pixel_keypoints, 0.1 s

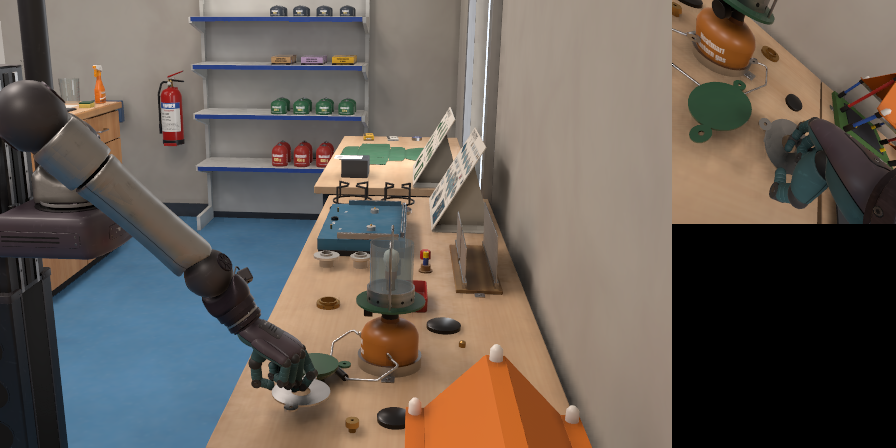R -88 279 1234, 0 96 26, 98 5 -17, 16, tips 17 25 107, 17 67 108, 6 45 65, -10 42 58, -22 41 53. Base. Camera 632, 0 -96 -27

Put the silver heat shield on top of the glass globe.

R446643501442743500454744502t500503499i501495498m500500500r500500500l501499501 B500500500
